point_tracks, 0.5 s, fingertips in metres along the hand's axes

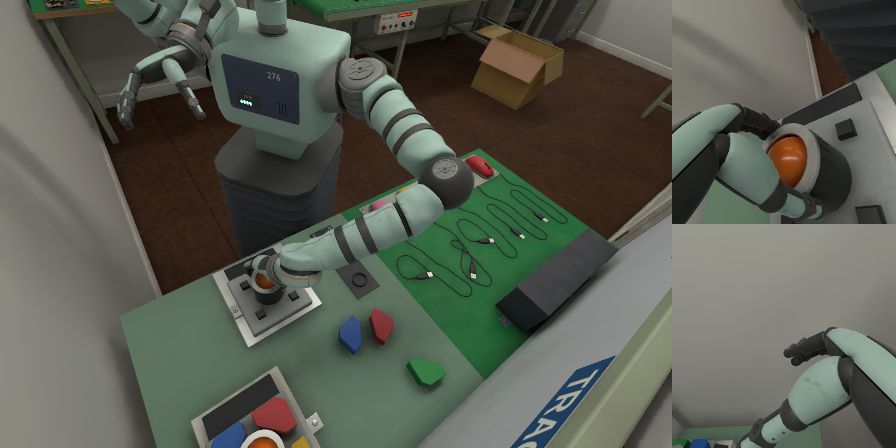R -255 -160 459, 22 97 -7, -94 19 -27, 81, tips 13 -10 103, 18 89 104, 3 90 105. L -157 130 721, -9 62 78, 87 43 -23, 72, tips 13 1 104, 18 -85 105, 4 -83 105. Base. Camera 742, 9 -62 -78
0: (148.7, 39.8, 0.468)
1: (198.9, 111.9, 0.472)
2: (124.6, 118.5, 0.445)
3 thumb: (0.013, -0.010, 0.103)
4 index: (0.018, 0.089, 0.104)
5 middle: (0.003, 0.090, 0.105)
10: (263.2, 250.9, 0.627)
11: (284.1, 288.4, 0.711)
12: (251.7, 269.8, 0.732)
13 thumb: (0.013, 0.001, 0.104)
14 index: (0.018, -0.085, 0.105)
15 middle: (0.004, -0.083, 0.105)
base: (0.000, 0.000, 0.000)

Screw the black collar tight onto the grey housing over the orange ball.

0: (148.9, 39.9, 0.467)
1: (199.1, 112.1, 0.472)
2: (124.8, 118.7, 0.445)
10: (262.9, 251.6, 0.628)
11: (271.2, 293.8, 0.700)
12: (263.7, 266.6, 0.742)
13 thumb: (0.013, -0.013, 0.105)
14 index: (0.018, -0.076, 0.107)
15 middle: (0.004, -0.076, 0.105)
